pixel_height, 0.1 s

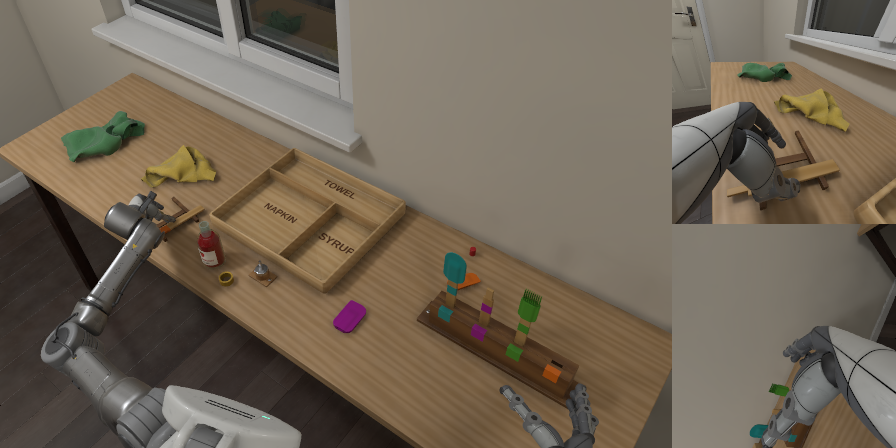R 275 872 471, -11 6 99, 94 32 8, 104, tips 9 -10 133, 25 112 135, 7 113 135, -11 113 131. L -559 1210 1255, 48 77 43, 67 0 -74, 31, tips 13 -18 134, 16 -84 136, 7 -47 80, -11 -44 71. Base. Camera 1285, -4 72 70, 100 5 0

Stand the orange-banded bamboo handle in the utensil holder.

R544392413 L166216051500500500500t500500500m500500500r500500500 B500500500
